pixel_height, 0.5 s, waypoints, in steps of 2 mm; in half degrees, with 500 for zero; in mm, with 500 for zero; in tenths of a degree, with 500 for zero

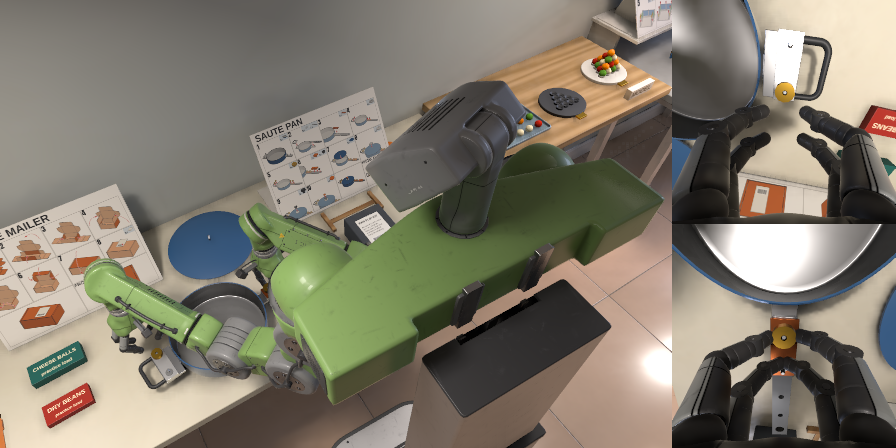R -207 1155 760, 0 100 0, -68 0 73, 19, tips 18 -17 145, 18 18 146, -18 4 146, -18 -5 146. L -503 1123 588, 0 100 0, -70 0 -71, 32, tips 18 24 146, 18 -24 146, -18 -24 146, -18 24 146. Base. Camera 2041, -3 77 64, 100 3 0

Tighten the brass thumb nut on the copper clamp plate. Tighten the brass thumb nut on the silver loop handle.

R273282444500508500485t500508497i499488495m500487493r500512493 L144337460500498500501t500500500i500500500m500500500r500499500 B500500500
